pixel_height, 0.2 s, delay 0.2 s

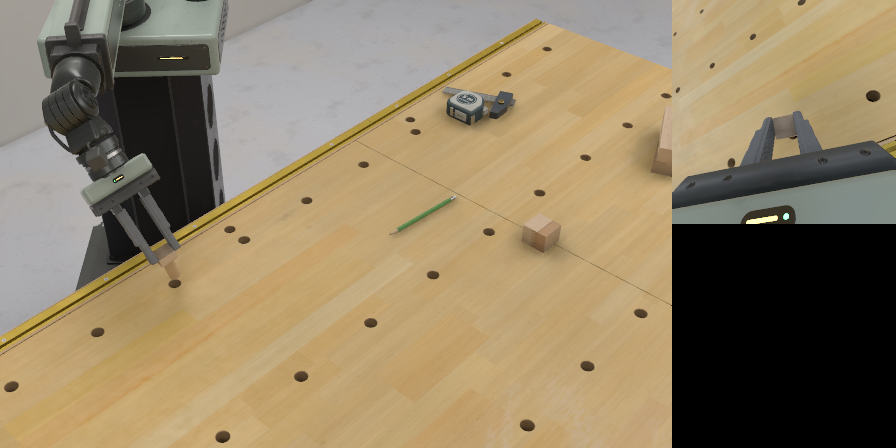R -286 980 1150, 50 77 -39, -80 23 -56, 29. Camera 1058, -1 63 78, 100 1 0

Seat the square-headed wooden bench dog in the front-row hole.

R163254066506500507472
